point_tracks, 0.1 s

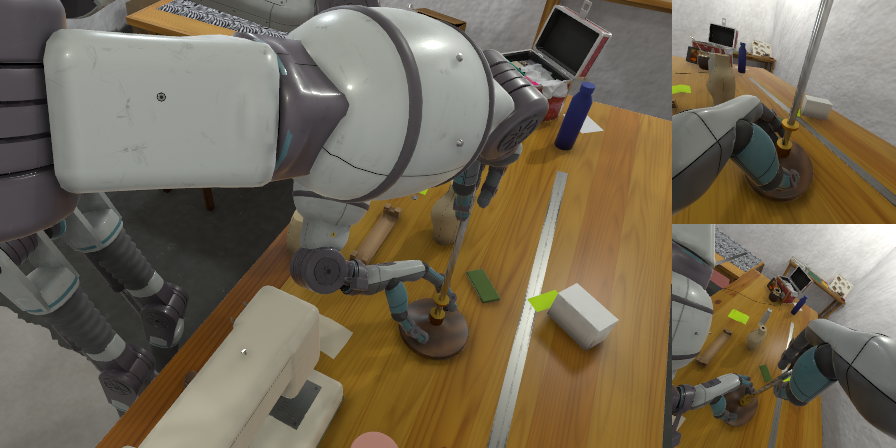R 198 -35 735, -2 72 69, 54 -58 61, 24, tips 21 36 153, 30 80 155, 5 80 155. L 185 179 944, 59 78 20, -67 61 -43, 64, tips 22 -15 153, 30 -100 155, 6 -100 154. Base. Camera 1602, 3 -71 -70
0: (487.1, 130.1, 0.652)
1: (463.0, 207.3, 0.722)
2: (474.1, 191.2, 0.749)
3: (0.021, 0.036, 0.153)
4: (0.030, 0.080, 0.155)
5: (0.005, 0.080, 0.155)
10: (397.3, 268.7, 0.919)
11: (419.6, 332.8, 0.926)
12: (445.4, 302.1, 0.962)
13: (0.022, -0.015, 0.153)
14: (0.030, -0.100, 0.155)
15: (0.006, -0.100, 0.154)
base: (0.000, 0.000, 0.000)

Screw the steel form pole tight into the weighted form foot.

0: (488.1, 132.6, 0.652)
1: (468.3, 210.3, 0.721)
2: (469.3, 191.9, 0.751)
3: (0.022, 0.037, 0.153)
10: (396.4, 271.5, 0.924)
11: (417.5, 336.2, 0.930)
12: (444.9, 303.7, 0.968)
13: (0.013, -0.009, 0.152)
15: (0.005, -0.098, 0.154)
base: (0.000, 0.000, -0.001)
